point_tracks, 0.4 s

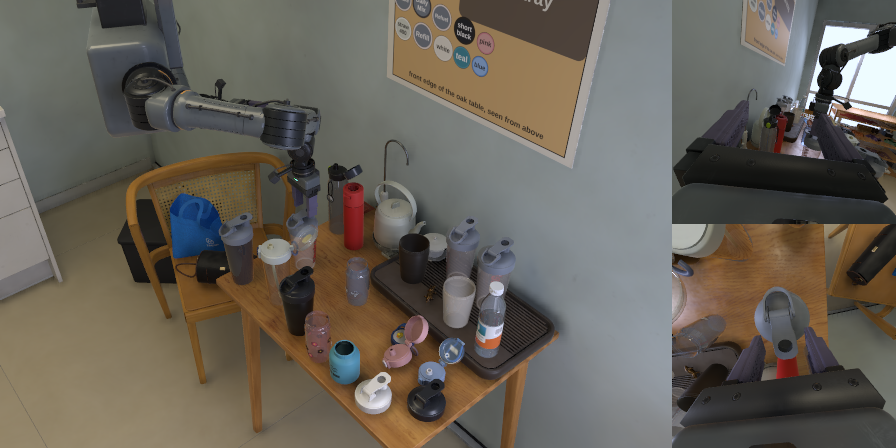R -89 -49 1994, 2 78 62, -61 -48 63, 56. L -251 -341 2147, 83 18 -54, -54 53 -65, 94. Base. Camera 1410, -2 -78 -62
0: (302.0, 171.4, 1.919)
1: (312.0, 212.1, 1.970)
2: (296.6, 199.8, 2.018)
10: (225.6, 109.9, 2.212)
11: (242.8, 121.2, 2.110)
12: (265.3, 105.6, 2.184)
base: (0.000, 0.000, 0.000)

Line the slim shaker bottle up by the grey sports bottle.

0: (302.5, 177.2, 1.931)
1: (312.4, 217.6, 1.981)
2: (297.1, 205.2, 2.029)
10: (225.6, 109.8, 2.211)
11: (242.8, 121.2, 2.110)
12: (265.3, 105.5, 2.184)
